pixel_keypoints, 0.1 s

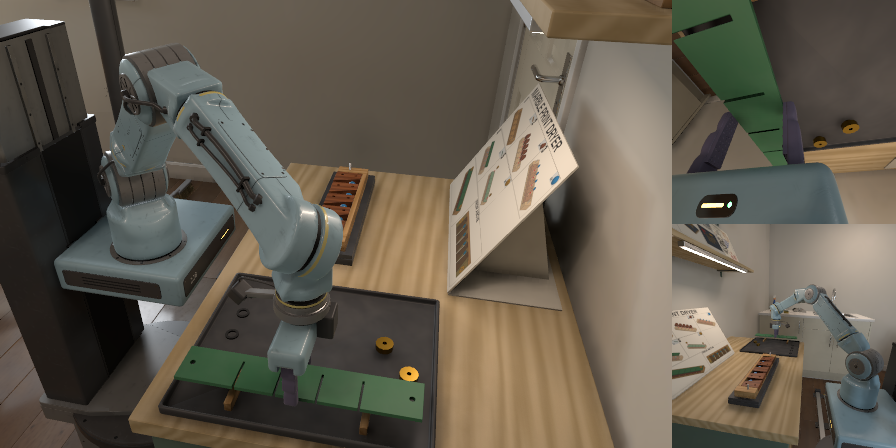R -43 180 682, -1 85 53, 20 -51 83, 55. Base. Camera 575, 2 -85 -53

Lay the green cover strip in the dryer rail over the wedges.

R466559489460696497475644485 B500500500
